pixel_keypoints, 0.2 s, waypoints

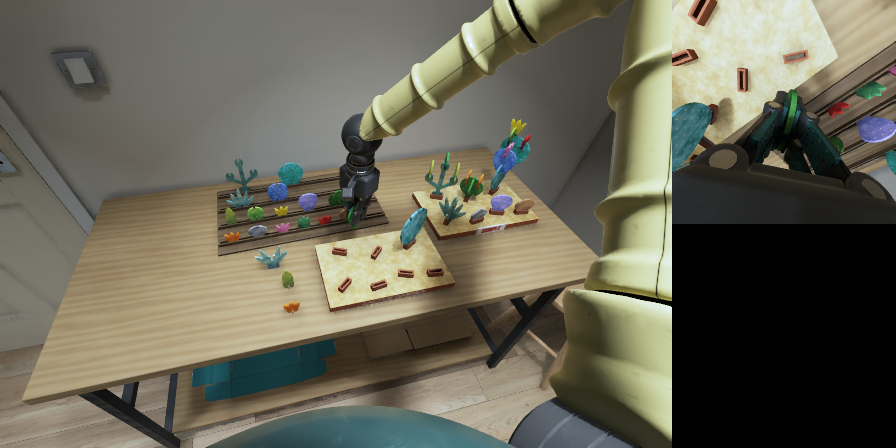R 53 -23 843, -1 70 71, -76 -47 45, 4. Base. Camera 701, 0 -70 -71

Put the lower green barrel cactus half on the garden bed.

R532450473532506478526503473 B500500500
